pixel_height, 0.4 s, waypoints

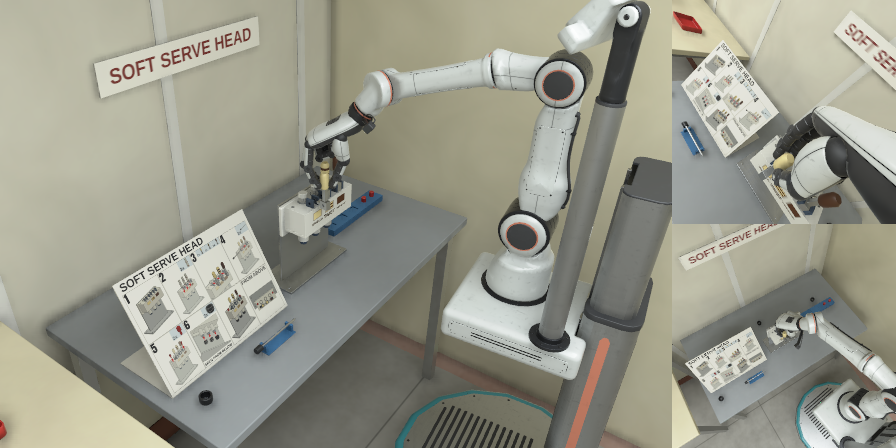R -16 771 1431, 0 100 0, -98 0 19, 13, tips 20 50 176, 34 85 178, 9 85 177, -14 61 79, -31 59 72. Base. Camera 1128, 1 53 85, 100 -1 0

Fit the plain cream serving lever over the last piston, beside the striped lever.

R323181351500507504487t503523492i497487495m500491496r499500500l501500500 B500500500
